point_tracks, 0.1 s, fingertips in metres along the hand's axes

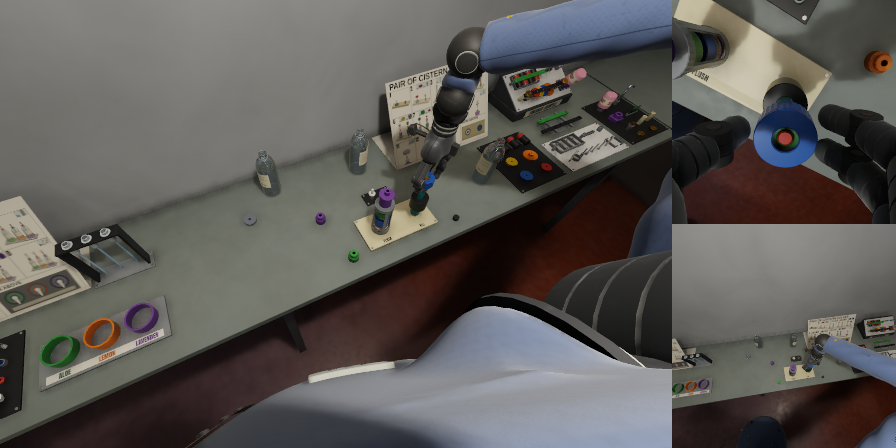R 258 -130 918, 0 54 84, 62 -66 42, 52, tips 0 -39 177, 15 36 178, -15 37 179. Base. Head -21 57. Camera 890, 0 -54 -84
0: (436.3, 146.3, 0.817)
1: (418.7, 185.2, 0.902)
2: (431.5, 170.0, 0.933)
3 thumb: (0.000, -0.039, 0.177)
4 index: (0.015, 0.036, 0.178)
5 middle: (-0.015, 0.037, 0.179)
base: (0.000, 0.000, 0.000)
head: (-0.363, 0.990)

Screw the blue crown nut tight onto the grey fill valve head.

0: (436.3, 146.3, 0.817)
1: (419.7, 184.0, 0.905)
2: (430.6, 171.1, 0.931)
3 thumb: (0.000, -0.033, 0.177)
4 index: (0.015, 0.031, 0.178)
5 middle: (-0.015, 0.031, 0.179)
head: (-0.360, 0.989)
